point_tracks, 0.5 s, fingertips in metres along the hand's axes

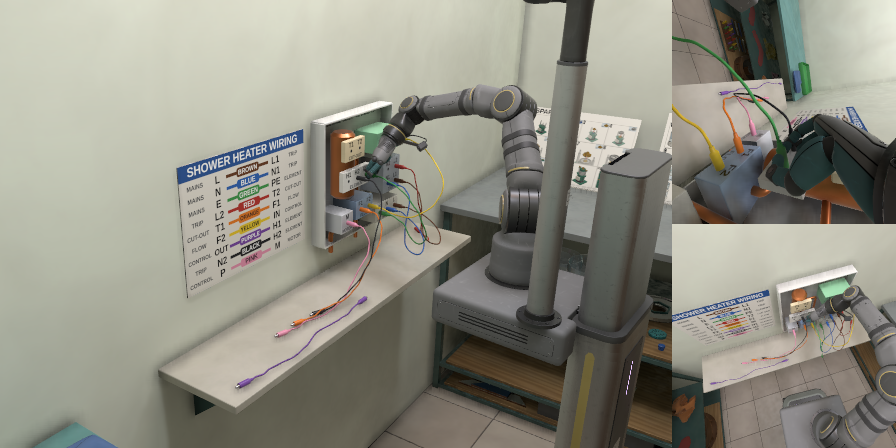R 89 -127 1840, -46 73 51, -41 33 -85, 0, tips 18 30 90, 16 48 91, 5 38 53. Base. Camera 835, 1 -93 -37
0: (390.2, 141.2, 1.778)
1: (369.2, 175.1, 1.848)
2: (366.4, 177.2, 1.831)
3 thumb: (0.018, 0.030, 0.090)
4 index: (0.016, 0.048, 0.091)
5 middle: (0.005, 0.038, 0.053)
base: (0.000, 0.000, 0.000)

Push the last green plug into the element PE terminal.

0: (389.3, 141.1, 1.780)
1: (368.4, 175.0, 1.849)
2: (365.7, 177.1, 1.832)
3 thumb: (0.017, 0.038, 0.086)
4 index: (0.017, 0.040, 0.086)
5 middle: (0.005, 0.038, 0.052)
